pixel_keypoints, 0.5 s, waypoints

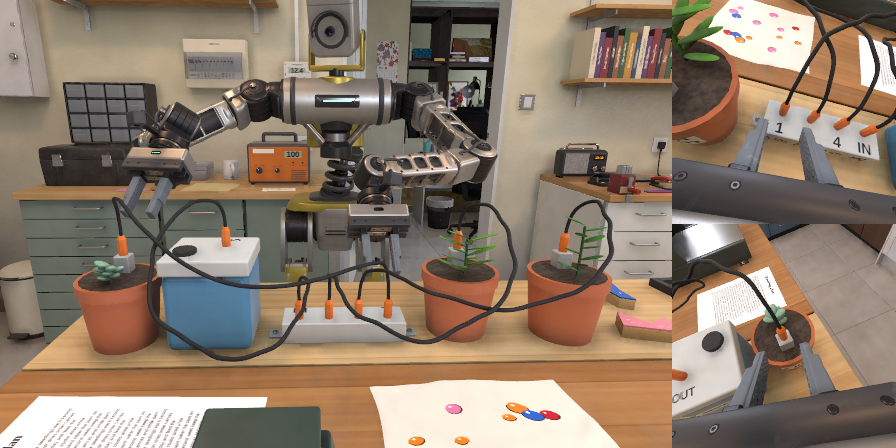R -332 -25 726, -14 84 -53, -98 -5 17, 37. L 81 76 742, 5 84 -54, -100 0 -8, 37. Base. Camera 1206, 1 -97 -26

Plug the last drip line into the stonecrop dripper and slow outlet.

R345371592345441598304439602 L534445590517519597561520599 B500500500
